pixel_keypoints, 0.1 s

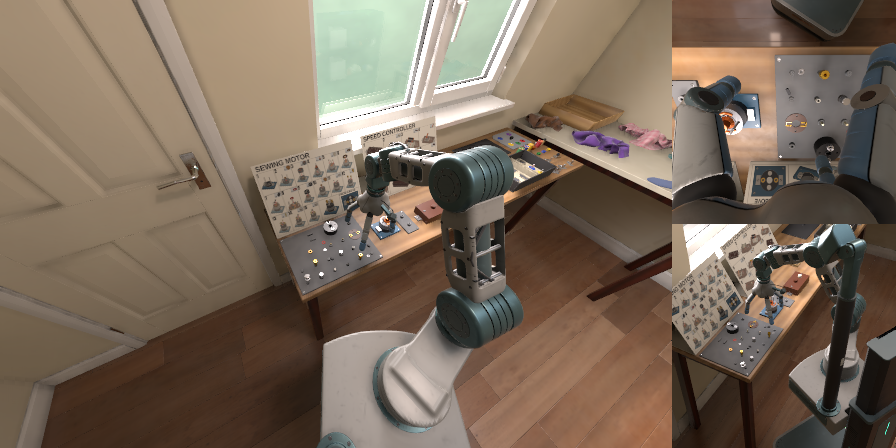R 125 -2 835, 0 64 77, -95 -24 20, 149, tips 0 -83 158, 123 0 139, 0 84 158, -124 0 138. Base. Head -1 50. Camera 1496, 0 -64 -77

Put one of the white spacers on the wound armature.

R536462493552505495513490493t500511499i501500500m500490499r500500500 B500500500
